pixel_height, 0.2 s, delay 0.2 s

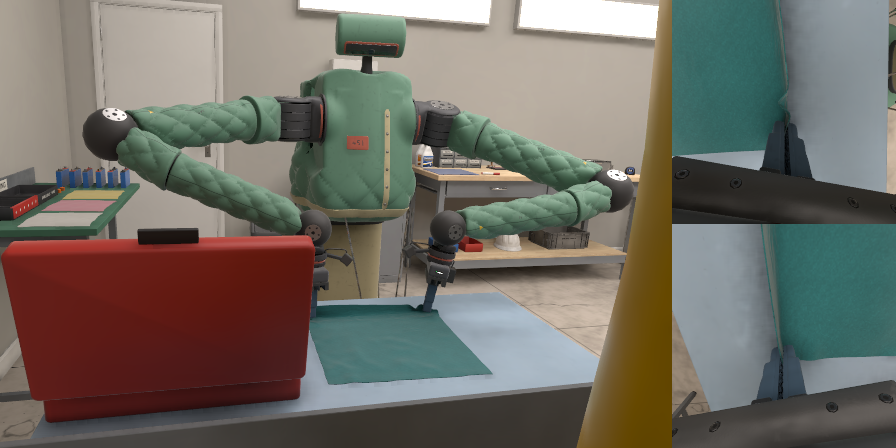R -42 484 1139, 0 100 0, 37 0 -93, 2. L 253 484 1202, -17 98 -3, 14 6 99, 2. Base. Camera 504, 1 22 97, 100 -4 0

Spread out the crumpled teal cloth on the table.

R310310024500500500498 L428304025500499502498 B500500500
